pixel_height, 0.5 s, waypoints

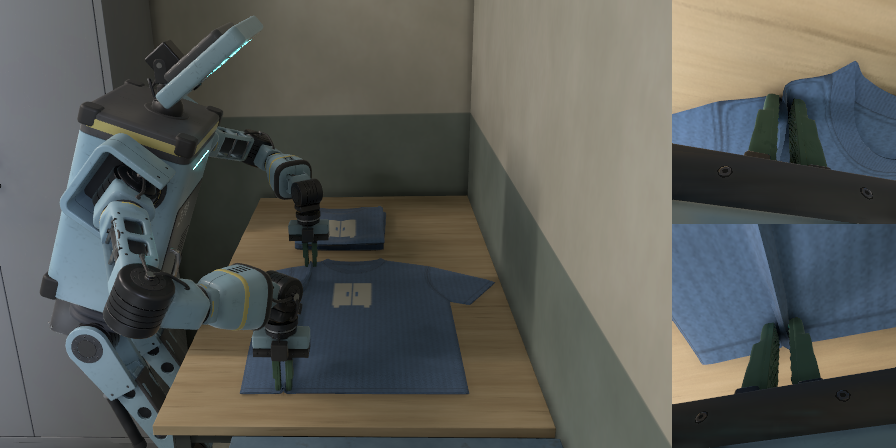R -131 816 1294, -1 100 0, 100 1 -5, 11. L -96 817 1927, 1 100 -1, 100 -1 -5, 11. Base. Camera 831, -1 34 94, 100 3 0

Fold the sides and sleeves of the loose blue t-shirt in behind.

R282384012500501499497 L310262011499500500497 B499500500
